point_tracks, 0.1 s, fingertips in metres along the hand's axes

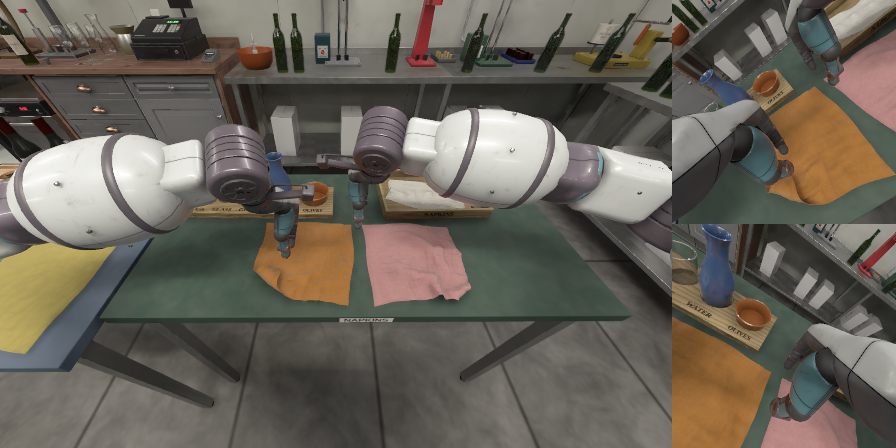R 55 -30 626, -1 80 60, 4 -60 80, 37, tips 21 18 153, 21 98 155, 9 54 92. L -111 49 549, -1 86 52, -8 51 -85, 4, tips 21 -41 154, 24 -75 155, 8 -54 93. Base. Head 0 46. Camera 1333, 0 -70 -72
0: (359.6, 168.6, 0.554)
1: (356.5, 218.0, 0.604)
2: (355.9, 205.7, 0.649)
3 thumb: (0.021, 0.018, 0.153)
4 index: (0.021, 0.098, 0.155)
5 middle: (0.009, 0.054, 0.092)
10: (281.3, 196.6, 0.487)
11: (285.3, 247.5, 0.539)
12: (287.9, 241.4, 0.560)
13 thumb: (0.021, -0.041, 0.154)
14 index: (0.024, -0.075, 0.155)
15 middle: (0.008, -0.054, 0.093)
base: (0.000, 0.000, 0.000)
head: (0.001, 0.801)

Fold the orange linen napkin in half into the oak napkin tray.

0: (346.0, 182.6, 0.561)
1: (343.8, 230.7, 0.607)
2: (344.2, 218.0, 0.654)
3 thumb: (0.021, 0.019, 0.153)
4 index: (0.021, 0.097, 0.155)
5 middle: (0.009, 0.054, 0.093)
10: (268.4, 214.8, 0.491)
11: (272.9, 264.9, 0.539)
12: (275.9, 258.3, 0.560)
13 thumb: (0.021, -0.040, 0.154)
14 index: (0.024, -0.076, 0.155)
